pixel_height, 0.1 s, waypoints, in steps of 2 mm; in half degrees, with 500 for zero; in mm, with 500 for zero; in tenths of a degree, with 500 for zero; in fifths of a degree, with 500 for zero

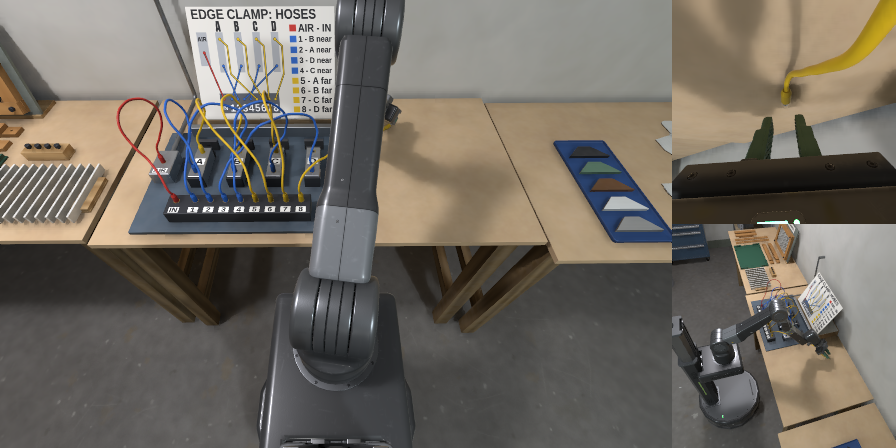R 177 645 880, 44 71 55, -78 0 62, 26. Base. Head 0 55. Camera 1514, 0 82 57, 100 0 0

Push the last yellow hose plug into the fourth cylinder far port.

R386123422500505500500 B500500500 E503499
